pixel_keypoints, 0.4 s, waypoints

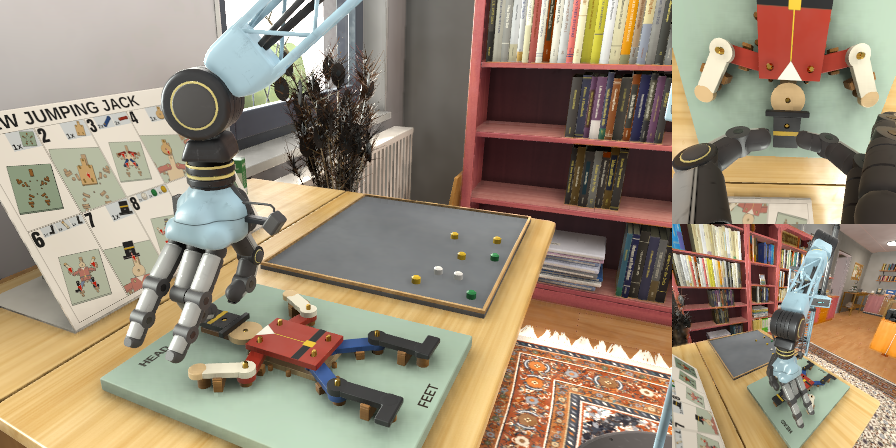R -156 114 731, 0 94 35, -46 31 -83, 29, tips 0 -28 158, 30 120 161, 0 25 160, -30 124 157. Base. Camera 421, -1 -94 -35

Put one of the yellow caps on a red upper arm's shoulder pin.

R451450556461561545446576558t500504500i500505495m500494500r500501500 B500500500
